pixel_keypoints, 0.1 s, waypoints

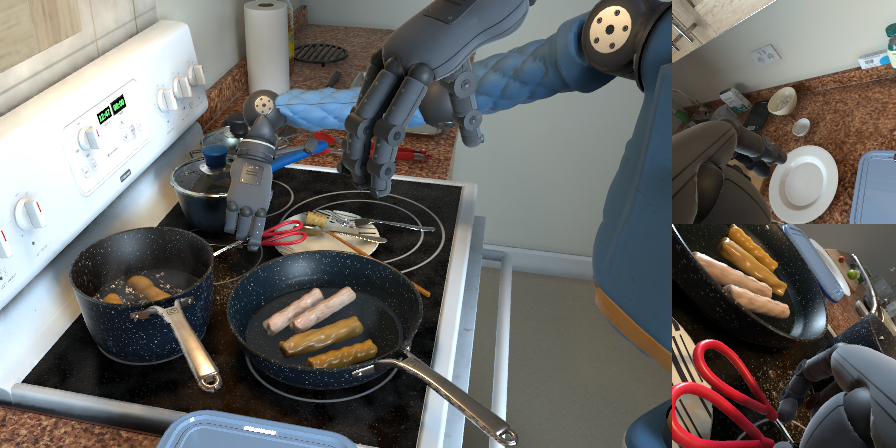R -146 31 1211, -21 85 47, -2 48 -88, 6, tips 17 29 107, 25 60 109, 6 44 65, -13 42 58. L 66 -62 593, 0 86 51, 85 -27 46, 96, tips 17 13 122, 29 -106 123, 6 -107 125, -18 -107 121. Camera 686, 1 -86 -51

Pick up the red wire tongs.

R443438510430527505430536510t501503499i500496498m500500500r500500500 L589163500633364500520410500
